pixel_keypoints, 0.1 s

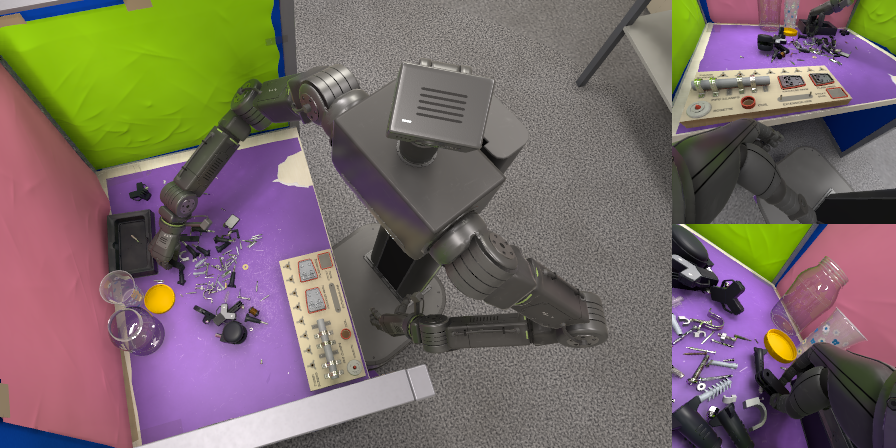R -428 99 1408, -9 45 89, -47 77 -44, 3, tips 13 29 104, 13 52 105, 5 37 57, -8 33 51, -17 33 46. L 139 205 1368, 5 -37 93, 89 -40 -21, 81, tips 13 10 103, 18 -89 104, 3 -90 105, -11 -90 102, -24 -88 86. Base. Camera 1385, 4 -36 -93

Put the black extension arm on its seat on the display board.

R328526500338551499335558501t500506498i501495498m500500499r500501499l500500499 L555658500 B500500500
